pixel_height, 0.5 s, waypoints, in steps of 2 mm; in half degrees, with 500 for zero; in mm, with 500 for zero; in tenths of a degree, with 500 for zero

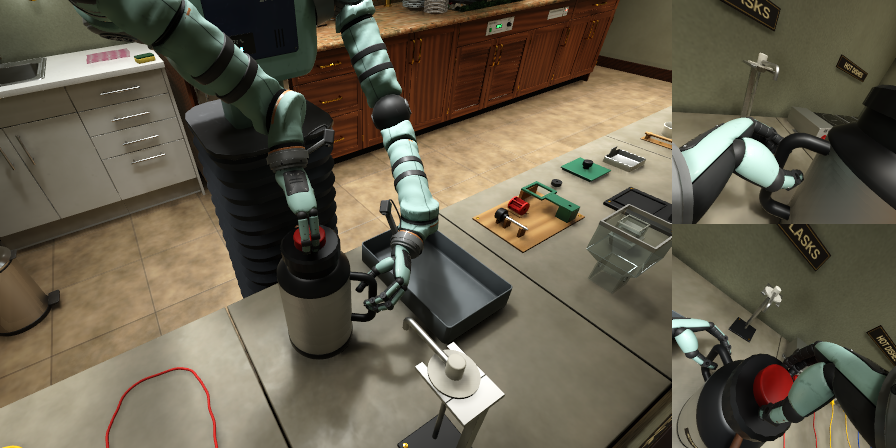R -64 402 466, 0 100 0, 23 0 -97, 48, tips 13 8 105, 18 69 106, 3 68 106. L 31 533 446, -84 43 -33, -36 0 93, 25, tips 13 -22 105, 18 -59 106, 4 -59 105. Base. Camera 1453, -3 63 78, 100 5 0

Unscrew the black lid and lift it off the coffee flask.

R308239520500500500482t505546483i500469491m501484495 L365293460500500500475t502477492i500519495m500511497 B500500500
